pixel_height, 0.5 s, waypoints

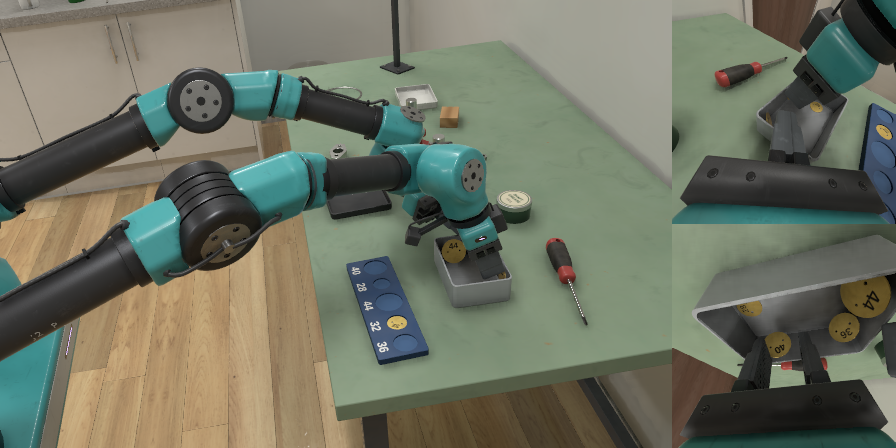R 194 673 852, 32 95 1, -9 1 100, 36. L 162 654 943, 60 33 -73, -77 -1 -63, 0. Camera 726, -5 56 83, 100 9 0

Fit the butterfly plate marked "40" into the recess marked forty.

R489264051497502500509 L459227062501500502501
